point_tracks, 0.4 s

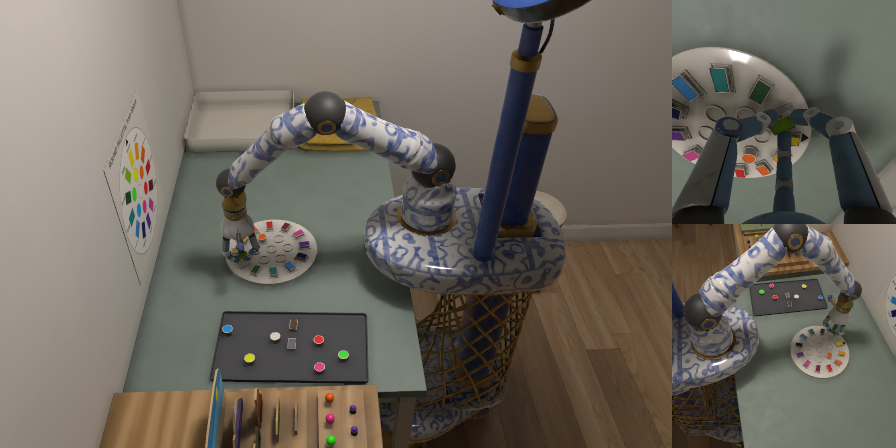R -261 85 1697, 1 75 67, -95 -21 24, 20, tips 0 -16 147, 15 9 146, -17 10 147. Base. Camera 1262, 0 -74 -67
0: (236.0, 221.4, 1.617)
1: (247.4, 255.4, 1.692)
2: (234.4, 252.2, 1.702)
3: (0.000, -0.016, 0.147)
4: (0.015, 0.009, 0.146)
5: (-0.017, 0.010, 0.147)
base: (0.000, 0.000, 0.000)

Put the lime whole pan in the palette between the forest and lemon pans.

0: (234.5, 223.5, 1.631)
1: (243.0, 256.5, 1.707)
2: (235.3, 254.2, 1.714)
3: (0.000, -0.009, 0.145)
4: (0.010, 0.006, 0.144)
5: (-0.010, 0.004, 0.143)
